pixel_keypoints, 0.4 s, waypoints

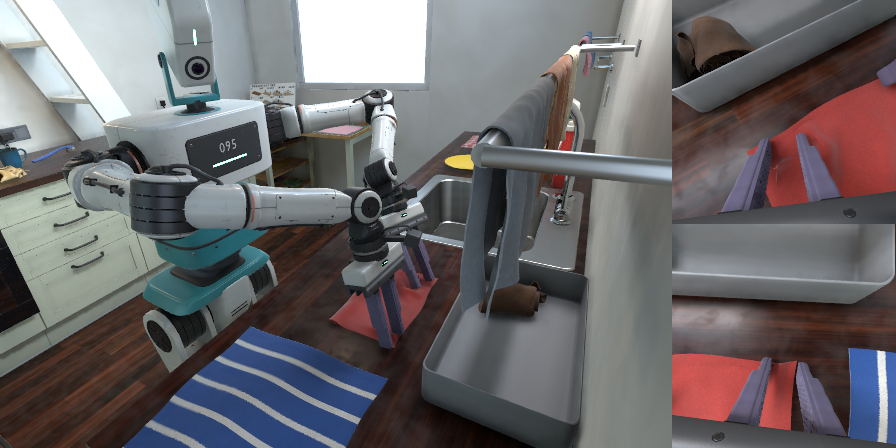R 105 207 737, 25 92 29, -61 38 -70, 33. L 195 126 888, 36 93 -2, -80 30 -51, 33. Base. Camera 1444, -6 -90 -44

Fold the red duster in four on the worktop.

R539579499561651498546676498 L566508500575589499593574503 B500500500
